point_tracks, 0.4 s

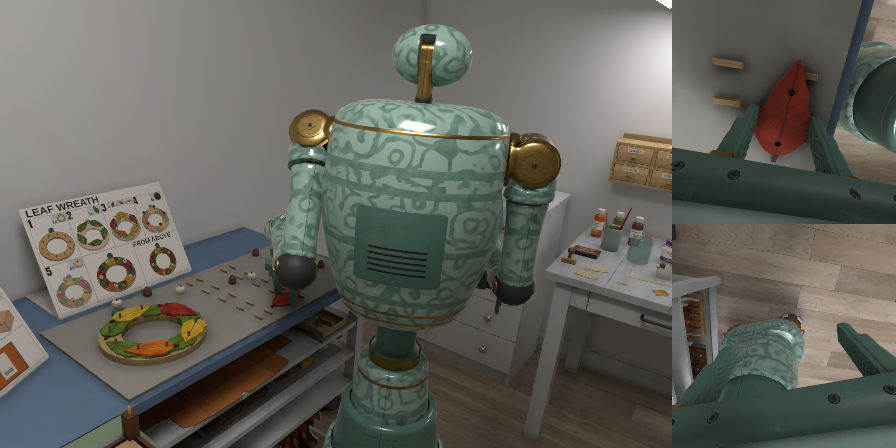R 424 248 1595, -6 94 33, 97 14 -22, 110. L -142 203 1504, 2 90 43, 75 27 -61, 54. Base. Camera 1530, 6 -94 -33
0: (481.2, 268.7, 1.555)
1: (453.4, 301.2, 1.609)
2: (497.5, 308.6, 1.581)
10: (282.4, 257.3, 1.453)
11: (294.2, 298.8, 1.482)
12: (276.2, 289.7, 1.526)
base: (0.000, 0.000, 0.000)

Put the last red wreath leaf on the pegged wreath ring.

0: (481.1, 268.7, 1.555)
1: (453.4, 301.2, 1.610)
2: (497.4, 308.6, 1.581)
10: (282.3, 255.4, 1.451)
11: (292.8, 296.3, 1.483)
12: (277.3, 288.5, 1.521)
